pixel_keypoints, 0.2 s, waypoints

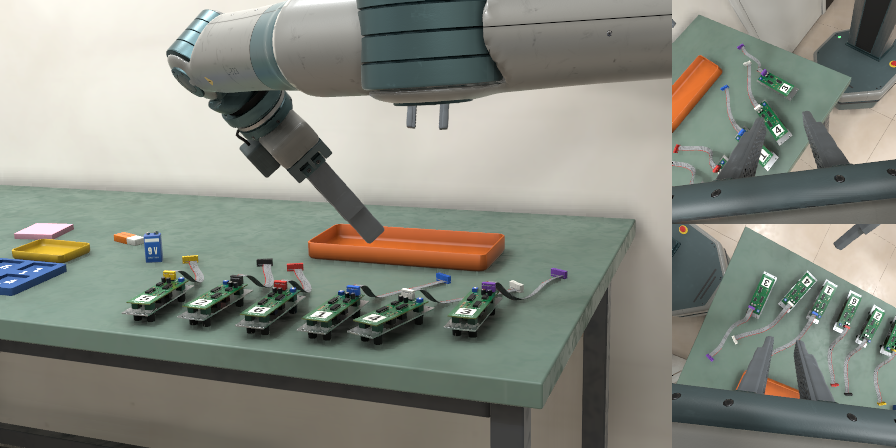R 120 -137 1340, -5 100 2, -99 -5 11, 30. L 26 -7 1151, 58 63 52, 36 38 -85, 54. Camera 446, -4 -97 -24

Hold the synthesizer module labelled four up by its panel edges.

R592212480602352475564348483 L466423519548523528514493523
